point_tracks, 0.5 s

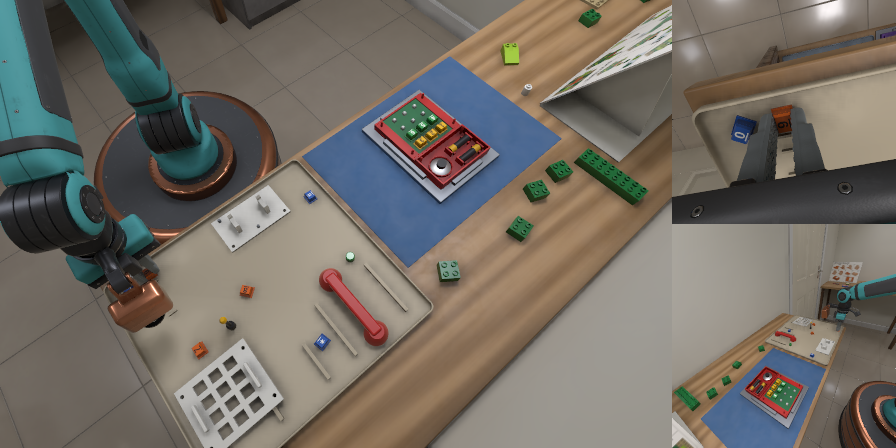R -329 81 662, 3 42 91, 77 -59 25, 14. Camera 646, -3 -42 -91
0: (104.5, 244.0, 0.553)
1: (135.7, 276.1, 0.657)
2: (153.5, 263.8, 0.666)

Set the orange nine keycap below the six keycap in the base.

0: (99.0, 231.2, 0.527)
1: (136.5, 264.2, 0.633)
2: (147.0, 256.5, 0.638)
